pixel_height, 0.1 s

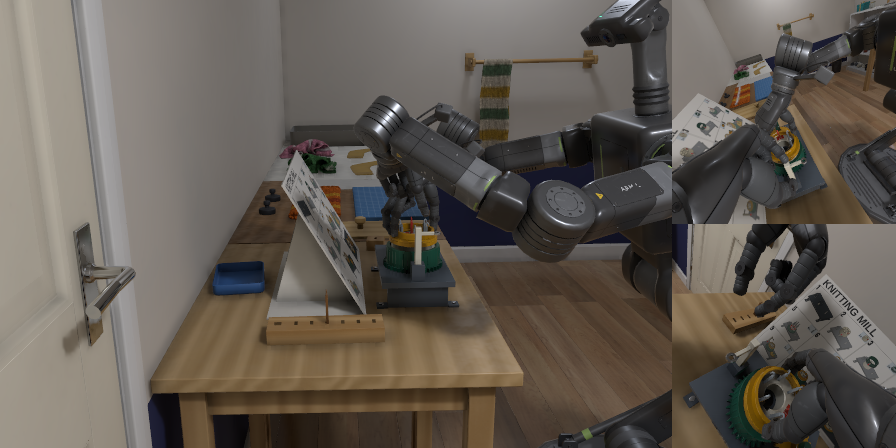R 154 358 1267, -2 100 -1, -93 -2 -35, 78, tips 16 1 125, 24 94 126, 6 94 125, -10 43 56, -22 42 51. L 154 282 1143, 37 92 9, 4 8 -100, 13, tips 15 -27 124, 16 -67 126, 7 -43 74, -10 -40 66, -22 -39 60. Base. Camera 498, -1 26 96, 100 2 0

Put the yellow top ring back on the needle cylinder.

R413229133500500500485t503541494i498477500m500478498r500499500l500500500 L421205216500500500501t500500500i500500500m500500499r500500500l501500500
